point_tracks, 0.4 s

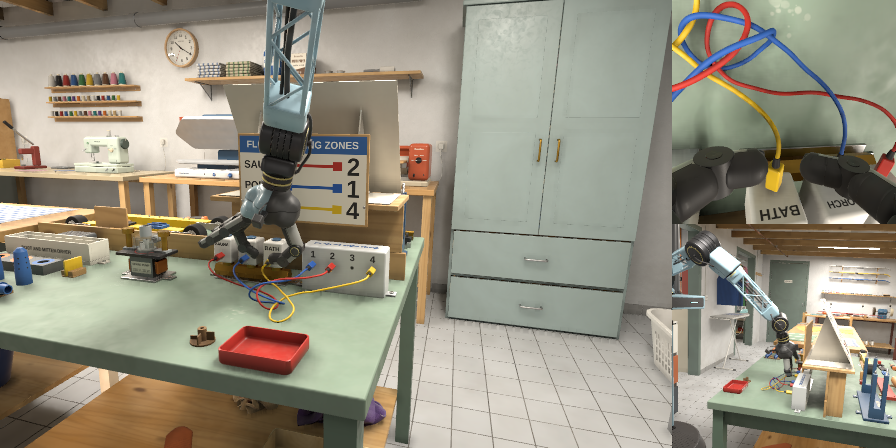R -159 76 902, -22 87 45, -95 -30 10, 23, tips 0 -24 157, 30 125 157, 0 22 160, -30 125 157. Camera 334, 1 -98 -20
0: (270.7, 209.2, 0.848)
1: (271.2, 260.7, 0.900)
2: (253.1, 254.7, 0.904)
3: (0.000, -0.024, 0.157)
4: (0.030, 0.125, 0.157)
5: (0.000, 0.022, 0.160)
6: (-0.030, 0.125, 0.157)

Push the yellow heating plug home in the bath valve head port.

0: (251.7, 162.1, 0.784)
1: (258.2, 220.9, 0.834)
2: (238.0, 216.3, 0.839)
